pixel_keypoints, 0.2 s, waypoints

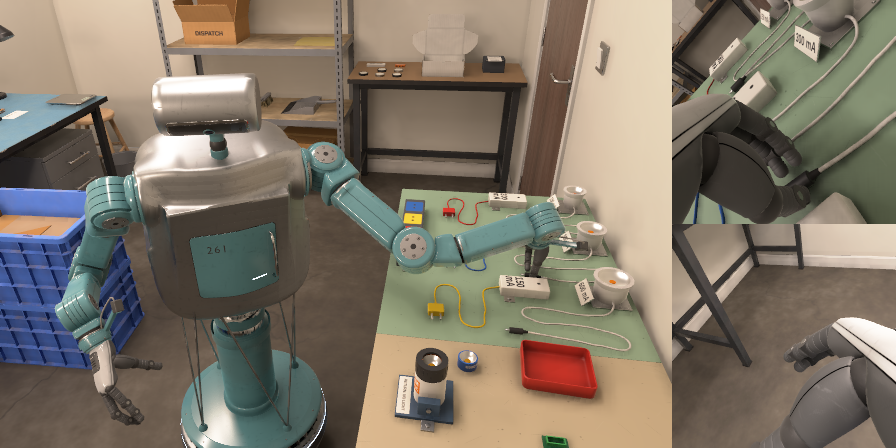R -394 349 1107, 75 52 41, -11 71 -70, 96, tips 15 -12 123, 21 106 124, 4 106 125. L 485 115 1311, 3 87 50, -21 49 -84, 18, tips 15 -30 124, 24 -64 126, 6 -63 125. Base. Camera 1591, -3 -87 -50

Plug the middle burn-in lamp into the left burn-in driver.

R258712500 L702508501695578499693562504t500501500i500500500m500500500 B500500500
